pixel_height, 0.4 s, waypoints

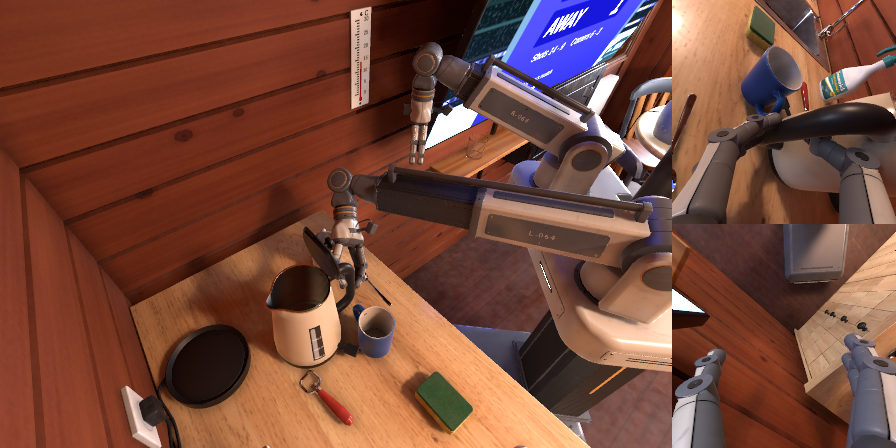R 218 522 876, 0 100 0, -14 0 -99, 126, tips 0 -75 146, 12 74 147, -12 74 147. L 9 631 466, 4 54 -84, -63 -64 -44, 29, tips 0 25 144, 12 -10 145, -12 -31 146. Camera 739, -3 69 72, 100 4 0

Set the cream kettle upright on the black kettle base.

R415145216500500500500 L347273135499500502485t500472488i500523489m500527492
